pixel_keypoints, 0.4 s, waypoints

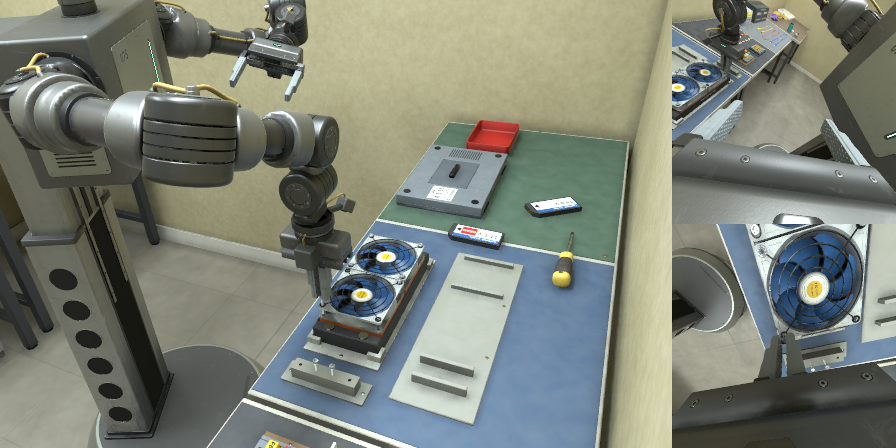R -26 116 974, 8 85 53, 90 17 -41, 8. L -157 -287 1173, -27 81 -52, -96 -27 9, 110. Base. Camera 717, -7 -84 -54

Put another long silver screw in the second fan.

R479520506480602504491607507 L443240500
